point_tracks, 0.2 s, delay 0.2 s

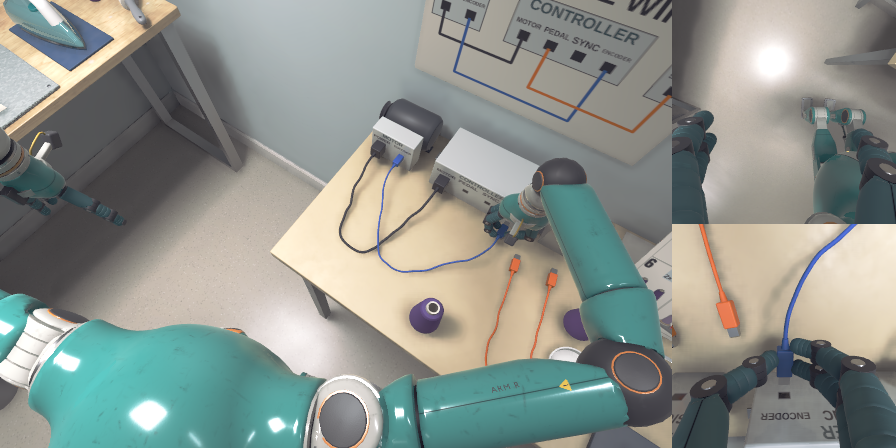R 366 17 800, 4 37 93, -85 -47 23, 9, tips 0 -13 145, 12 14 146, -12 13 146. L -462 -22 660, 6 43 90, 97 19 -15, 126, tips 0 75 145, 12 -74 147, -12 -74 147. Base. Camera 807, -6 -43 -90
0: (526.1, 208.5, 0.688)
1: (508.2, 233.9, 0.797)
2: (495.4, 227.5, 0.803)
3: (0.000, -0.013, 0.145)
4: (0.012, 0.014, 0.146)
5: (-0.012, 0.013, 0.146)
10: (25.3, 174.4, 0.551)
11: (115.3, 218.3, 0.649)
12: (45.5, 203.3, 0.671)
13: (0.000, 0.075, 0.145)
14: (0.012, -0.074, 0.147)
15: (-0.012, -0.074, 0.147)
base: (0.000, 0.000, 0.000)

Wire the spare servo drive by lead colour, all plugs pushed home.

0: (528.4, 203.8, 0.695)
1: (508.4, 227.8, 0.805)
2: (499.8, 223.5, 0.809)
3: (0.000, 0.010, 0.132)
4: (0.012, -0.006, 0.138)
5: (-0.012, -0.006, 0.138)
10: (25.3, 174.3, 0.551)
11: (115.3, 218.2, 0.649)
12: (45.5, 203.2, 0.671)
